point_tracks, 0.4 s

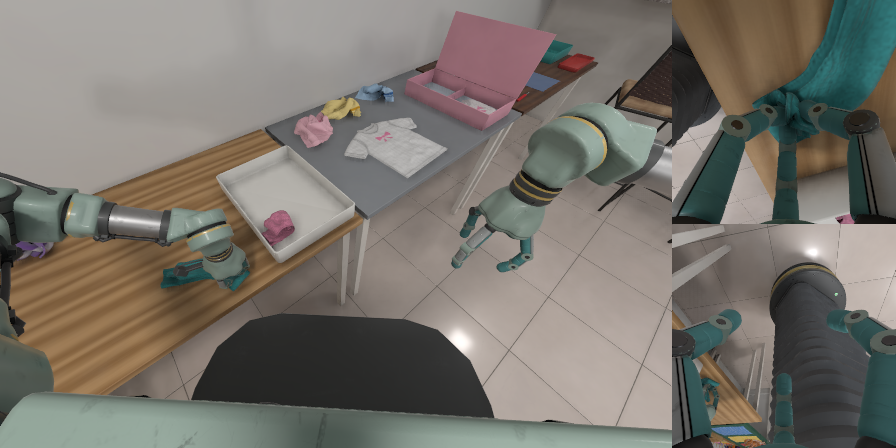R 275 56 497, -15 69 71, 1 72 -69, 89, tips 0 -53 147, 46 26 146, -46 26 147. L -276 142 678, -12 55 83, -81 -53 24, 7, tips 0 23 147, 5 3 144, -5 2 143. Base. Head 3 52. Camera 1425, 0 -62 -79
0: (514.4, 207.1, 0.411)
1: (464.5, 230.9, 0.535)
2: (486.3, 275.6, 0.459)
3: (0.000, -0.053, 0.147)
4: (0.046, 0.026, 0.146)
5: (-0.046, 0.026, 0.147)
10: (221.5, 255.9, 0.579)
11: (229.1, 272.7, 0.681)
12: (236.3, 278.6, 0.675)
13: (0.000, 0.023, 0.147)
14: (0.005, 0.003, 0.144)
15: (-0.005, 0.002, 0.143)
base: (0.000, 0.000, 0.000)
head: (0.049, 0.900)

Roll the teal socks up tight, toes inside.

0: (514.4, 207.2, 0.411)
1: (464.5, 230.9, 0.535)
2: (486.4, 275.7, 0.459)
4: (0.046, 0.027, 0.146)
5: (-0.046, 0.027, 0.147)
10: (229.2, 262.2, 0.578)
11: (229.6, 272.7, 0.682)
12: (238.0, 279.9, 0.679)
13: (0.000, 0.023, 0.146)
14: (-0.008, 0.005, 0.137)
15: (0.007, 0.004, 0.137)
